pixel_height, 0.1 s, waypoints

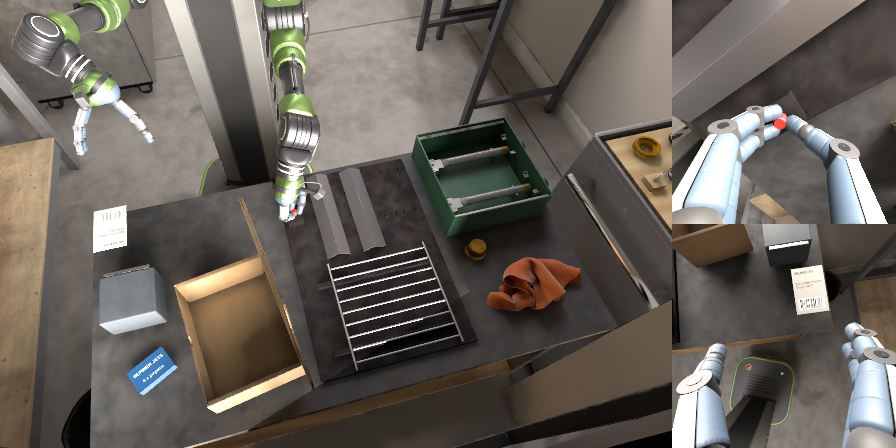R -496 763 661, 10 87 -49, -98 0 -21, 126, tips 0 -75 146, 12 74 147, -12 74 147. L -106 941 586, 0 100 0, -38 0 -92, 3, tips 0 10 145, 12 -11 146, -12 -11 146. Base. Camera 982, 0 86 51, 100 0 0

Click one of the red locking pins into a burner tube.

R114140219501500500500 L292209050500500500497t500493497i500505498m500507498 B500501500
